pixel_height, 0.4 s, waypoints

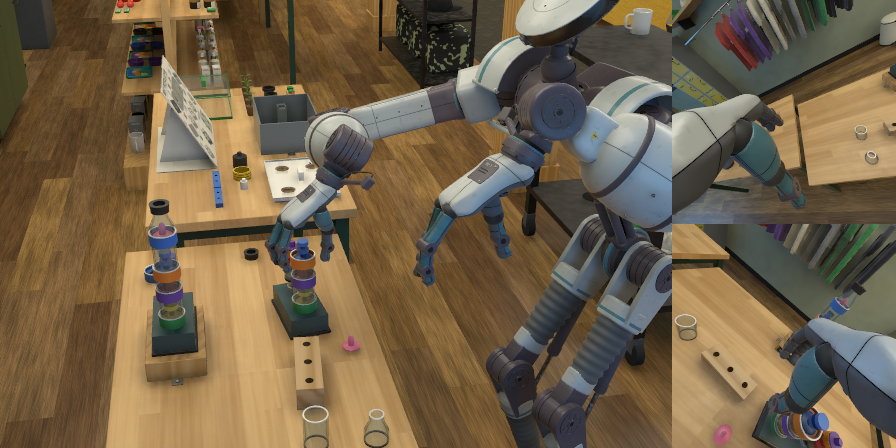R -76 877 1569, 1 100 -1, -92 1 -39, 71, tips 21 12 154, 33 103 155, 10 103 155. L 187 622 1106, 0 100 -1, 90 1 43, 119, tips 22 14 152, 30 -130 154, 6 -130 154. Base. Camera 1123, 0 45 89, 100 1 0

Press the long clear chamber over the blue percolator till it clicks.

R308310207500516502501t500500500i500500500m500500500 L464257503500500500500 B500500500
